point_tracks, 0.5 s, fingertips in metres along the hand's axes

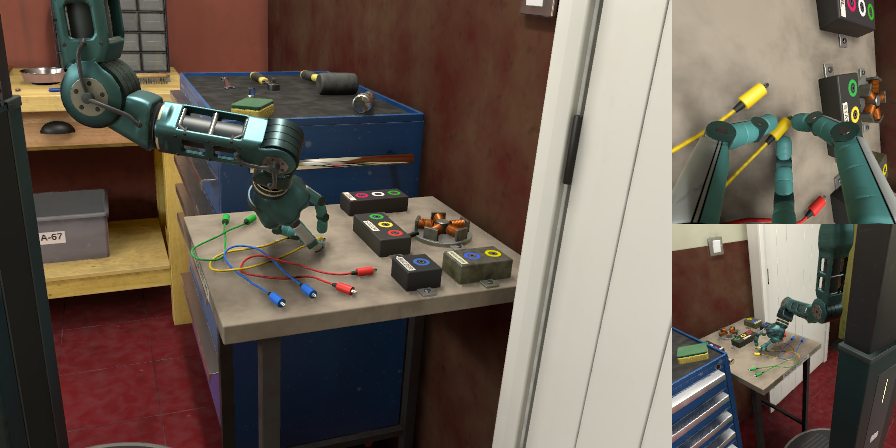R -38 20 1129, 46 53 72, 88 -16 -45, 19, tips 0 -17 152, 16 9 153, -16 9 153. Base. Camera 1246, 3 -93 -36
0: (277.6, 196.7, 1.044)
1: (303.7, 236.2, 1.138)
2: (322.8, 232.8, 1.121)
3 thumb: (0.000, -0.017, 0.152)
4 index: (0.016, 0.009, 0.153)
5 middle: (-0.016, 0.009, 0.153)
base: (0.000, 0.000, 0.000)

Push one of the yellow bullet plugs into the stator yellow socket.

0: (277.7, 196.9, 1.044)
1: (306.2, 235.9, 1.136)
2: (320.4, 233.4, 1.123)
3 thumb: (0.000, -0.014, 0.151)
4 index: (0.010, 0.006, 0.149)
5 middle: (-0.011, 0.006, 0.151)
